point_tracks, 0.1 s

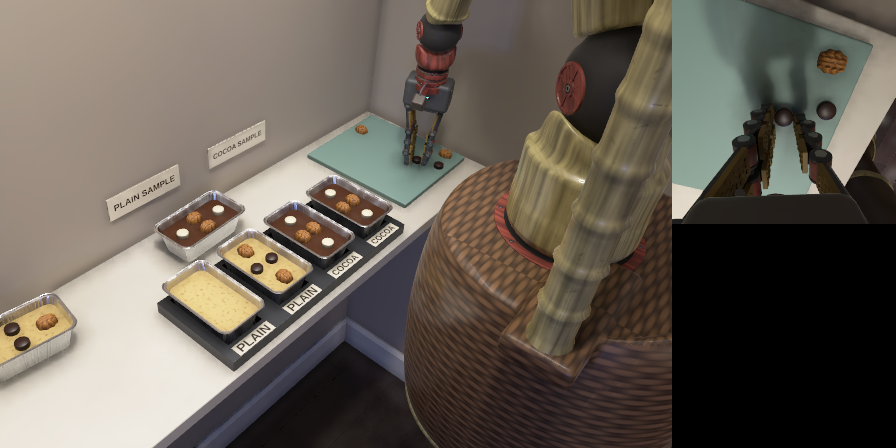R 176 -150 1386, -7 77 64, 94 26 -22, 21. Base. Camera 796, 7 -77 -64
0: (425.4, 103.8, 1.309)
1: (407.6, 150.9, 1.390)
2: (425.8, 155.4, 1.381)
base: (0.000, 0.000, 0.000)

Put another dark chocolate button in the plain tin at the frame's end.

0: (425.6, 91.9, 1.285)
1: (408.0, 140.7, 1.366)
2: (425.6, 144.9, 1.357)
